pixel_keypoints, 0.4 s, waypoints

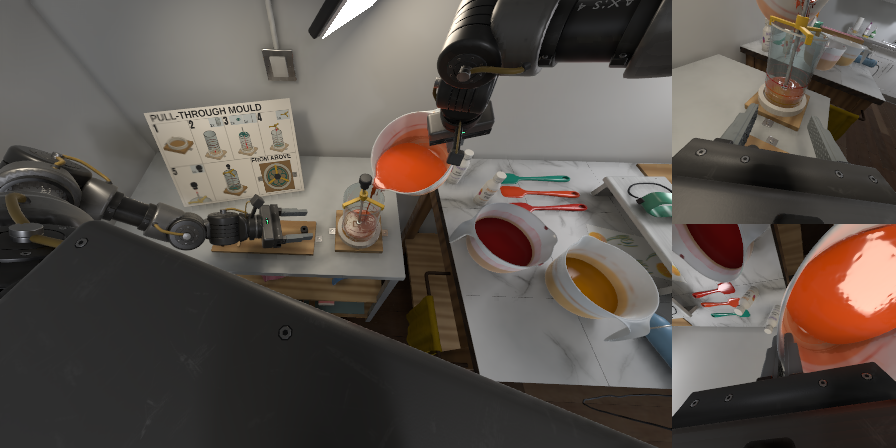R 273 -181 568, 35 15 93, -94 11 33, 4. L -86 1 687, 92 -4 39, 25 83 -49, 70. Base. Head 21 59. Camera 704, 0 -51 -86

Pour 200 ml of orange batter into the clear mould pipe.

R624336486620379493612381488 L425502500472517503467482496 B500500500 E500499
